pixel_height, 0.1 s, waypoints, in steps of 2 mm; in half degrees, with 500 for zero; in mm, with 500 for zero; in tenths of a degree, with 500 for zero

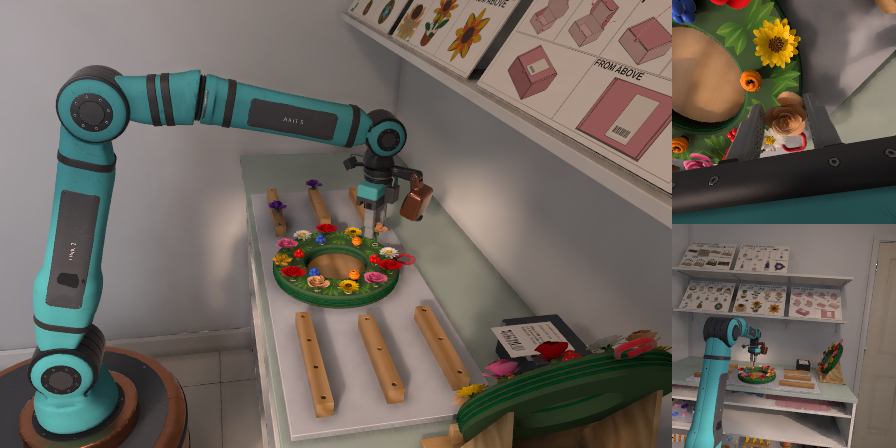R 112 577 1096, 0 100 0, 51 0 86, 41. Base. Camera 1499, 2 46 89, 100 -4 0

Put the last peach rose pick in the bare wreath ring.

R372231456500500500493 B500501500
